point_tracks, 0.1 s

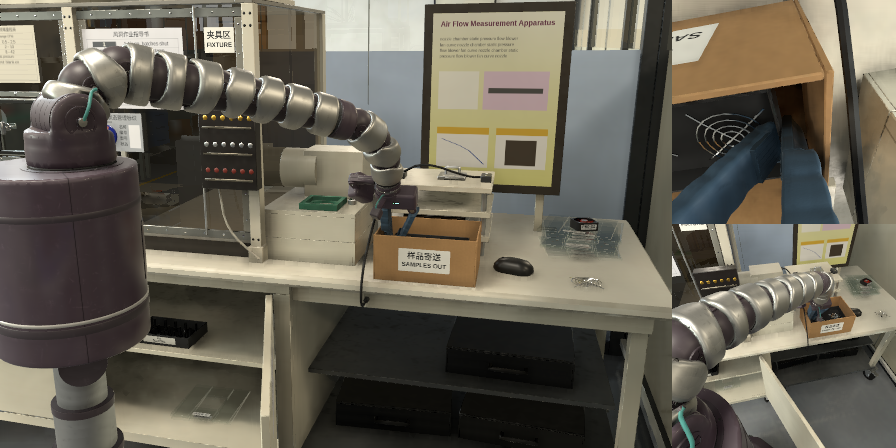R 153 53 1772, 11 77 63, -97 -6 25, 2. Camera 894, -1 -97 -26
0: (389.0, 207.7, 1.696)
1: (395.7, 243.0, 1.769)
2: (387.6, 242.4, 1.774)

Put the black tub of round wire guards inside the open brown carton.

0: (389.1, 211.9, 1.700)
1: (396.0, 246.8, 1.773)
2: (388.5, 246.3, 1.778)
